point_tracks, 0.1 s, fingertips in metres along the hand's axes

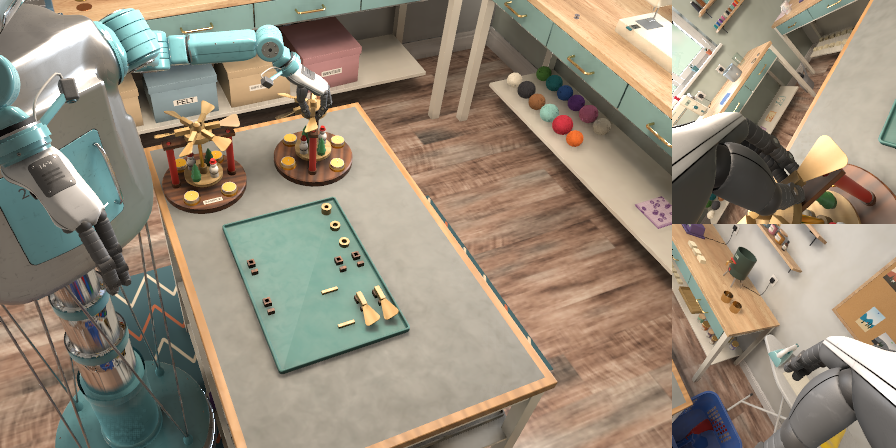R -292 33 766, -4 69 73, 71 54 -46, 96, tips 15 -12 123, 21 106 124, 4 106 125. L -59 -286 1651, -3 65 76, -100 -3 -1, 8, tips 15 -35 125, 24 -57 126, 6 -58 125. Base. Camera 1208, 4 -68 -73
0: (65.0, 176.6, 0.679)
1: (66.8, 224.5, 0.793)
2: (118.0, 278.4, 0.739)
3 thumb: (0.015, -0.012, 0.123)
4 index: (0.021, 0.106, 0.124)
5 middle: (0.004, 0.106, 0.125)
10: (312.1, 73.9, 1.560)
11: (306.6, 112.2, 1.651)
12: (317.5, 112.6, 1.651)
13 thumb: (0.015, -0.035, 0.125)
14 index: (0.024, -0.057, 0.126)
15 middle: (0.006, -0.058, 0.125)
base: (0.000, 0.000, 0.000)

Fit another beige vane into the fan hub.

0: (64.9, 176.6, 0.679)
1: (66.6, 224.5, 0.793)
2: (117.9, 278.4, 0.739)
10: (312.1, 73.9, 1.560)
11: (306.6, 112.2, 1.651)
12: (317.6, 112.6, 1.651)
13 thumb: (0.015, -0.034, 0.125)
14 index: (0.024, -0.058, 0.126)
15 middle: (0.006, -0.059, 0.125)
